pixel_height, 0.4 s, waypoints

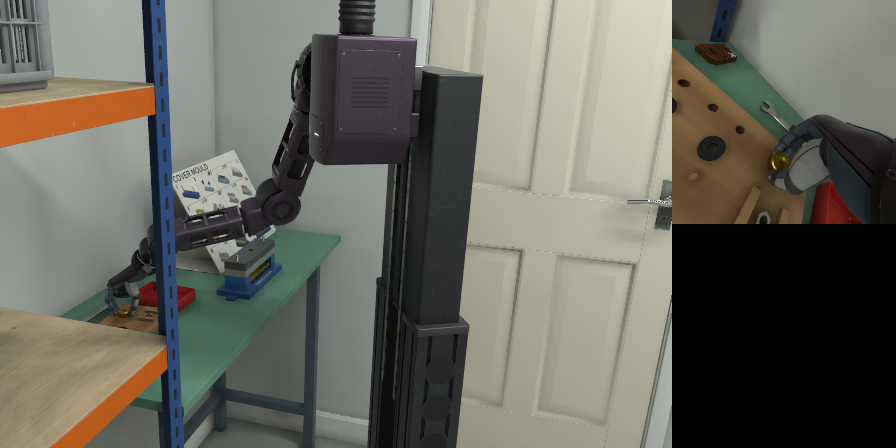R -456 629 1318, 0 100 0, -98 0 18, 21, tips 13 23 104, 20 56 105, 5 57 105, -8 34 52, -17 33 47. Base. Camera 663, 1 30 96, 100 -4 0

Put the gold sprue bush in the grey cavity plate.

R123308039500500500485t501512497i499493498m500494498r500500497l500500497
